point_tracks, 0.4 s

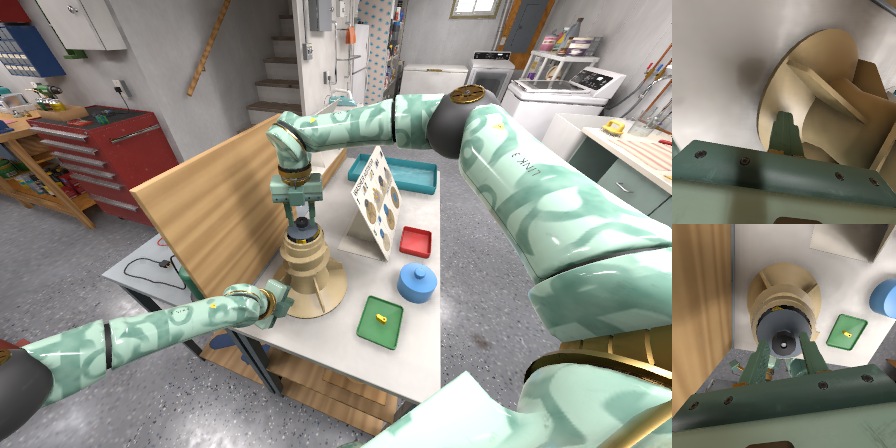R -87 -9 568, 0 75 66, 100 -6 6, 42. L -138 229 657, 29 28 91, 40 -90 15, 0. Base. Head -26 41. Camera 1453, 0 -76 -65
0: (295.3, 177.4, 0.489)
1: (288.5, 220.1, 0.566)
2: (313.0, 218.8, 0.570)
10: (264.3, 302.8, 0.548)
11: (289.6, 297.7, 0.659)
12: (286.6, 304.2, 0.656)
base: (0.000, 0.000, 0.000)
head: (-0.461, 0.712)

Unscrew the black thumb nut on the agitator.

0: (295.5, 177.4, 0.491)
1: (293.6, 214.1, 0.586)
2: (309.0, 225.0, 0.553)
10: (264.5, 303.2, 0.549)
11: (289.7, 298.2, 0.660)
12: (286.6, 304.9, 0.657)
